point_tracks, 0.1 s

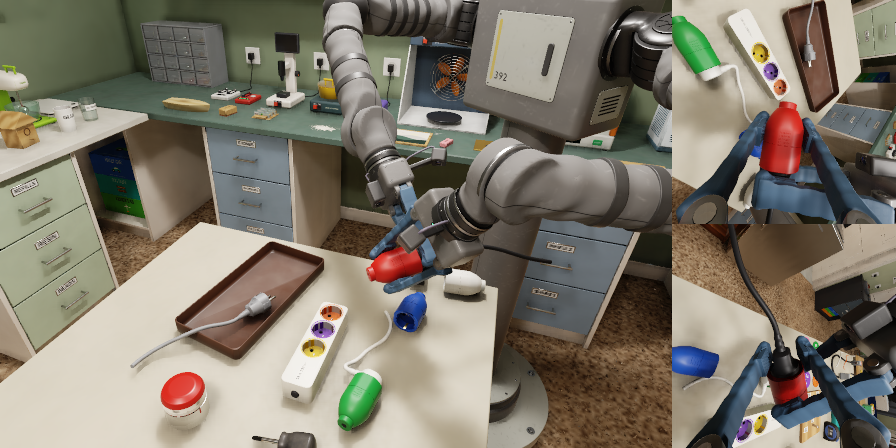R 144 57 666, 34 88 -34, 1 -36 -93, 34. L 83 70 666, -47 48 75, -34 -87 34, 41. Camera 1345, 1 -85 -53
0: (396.5, 193.9, 0.707)
1: (423.1, 263.7, 0.691)
2: (430.3, 254.1, 0.641)
10: (437.1, 232.6, 0.577)
11: (380.4, 250.1, 0.677)
12: (395.4, 285.7, 0.656)

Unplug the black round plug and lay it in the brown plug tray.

0: (394.7, 199.5, 0.704)
1: (423.2, 267.0, 0.672)
2: (425.9, 263.4, 0.653)
10: (437.2, 231.9, 0.577)
11: (381.7, 252.0, 0.676)
12: (394.4, 282.1, 0.658)
